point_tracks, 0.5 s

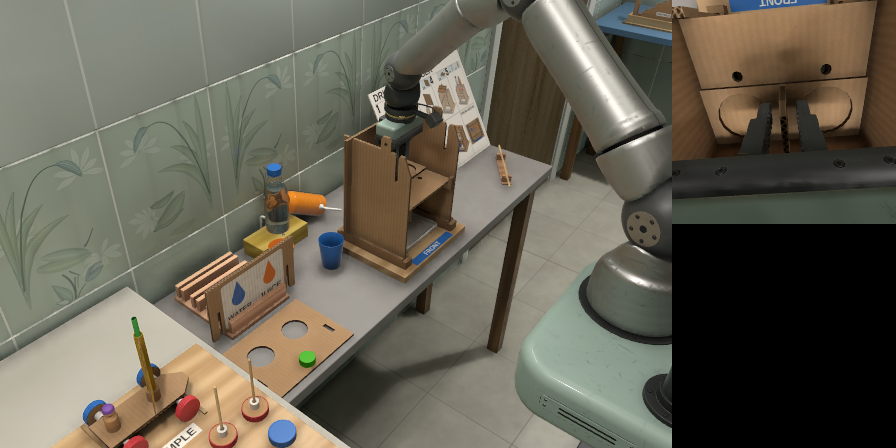R 135 -124 1371, 0 82 57, -64 44 -63, 24. Base. Camera 881, 0 -82 -58
0: (399.5, 116.5, 1.302)
1: (402.1, 162.7, 1.385)
2: (390.6, 170.5, 1.357)
base: (0.000, 0.000, 0.000)

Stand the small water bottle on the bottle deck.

0: (394.0, 86.2, 1.254)
1: (397.2, 135.5, 1.338)
2: (383.3, 142.4, 1.313)
